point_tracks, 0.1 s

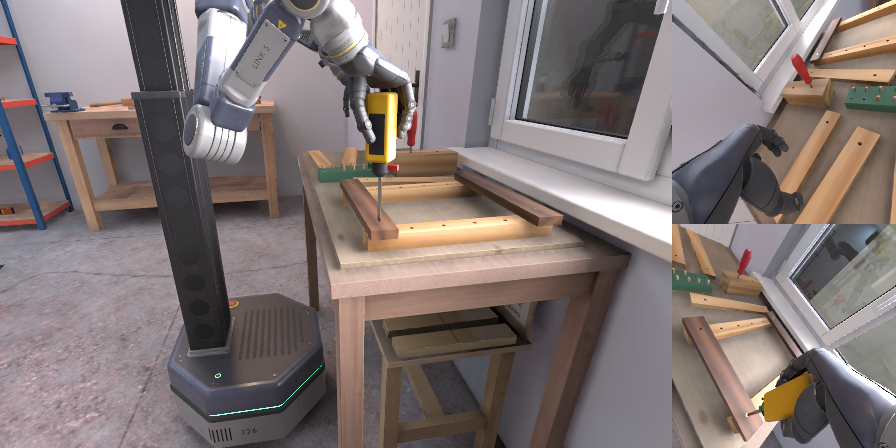R 69 -152 593, 9 92 37, 82 -28 49, 33, tips -5 16 121, 21 60 124, 5 69 124, -12 73 122, -27 65 109. L 76 -396 1271, 2 92 39, -90 -15 42, 60, tips 15 -9 125, 23 -84 126, 6 -84 125, -10 -40 66, -22 -39 59. Base. Camera 1065, -2 -92 -39
0: (372.2, 53.4, 0.548)
1: (363.7, 135.0, 0.580)
2: (388.1, 129.9, 0.606)
3: (-0.005, 0.016, 0.121)
4: (0.021, 0.060, 0.124)
5: (0.005, 0.069, 0.124)
6: (-0.012, 0.073, 0.122)
7: (-0.027, 0.065, 0.109)
10: (356.4, 76.4, 1.225)
11: (346.1, 112.3, 1.288)
12: (366.8, 112.9, 1.255)
13: (0.015, -0.009, 0.125)
14: (0.023, -0.084, 0.126)
15: (0.006, -0.084, 0.125)
16: (-0.010, -0.040, 0.066)
17: (-0.022, -0.039, 0.059)
base: (0.000, 0.000, 0.000)

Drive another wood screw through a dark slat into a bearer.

0: (373.4, 61.3, 0.550)
1: (367.3, 141.2, 0.587)
2: (385.1, 137.5, 0.606)
3: (0.015, 0.036, 0.120)
4: (0.021, 0.056, 0.123)
5: (0.004, 0.064, 0.123)
6: (-0.012, 0.069, 0.121)
10: (356.7, 76.4, 1.224)
11: (346.2, 112.3, 1.287)
12: (367.0, 112.9, 1.254)
14: (0.023, -0.085, 0.126)
15: (0.006, -0.085, 0.125)
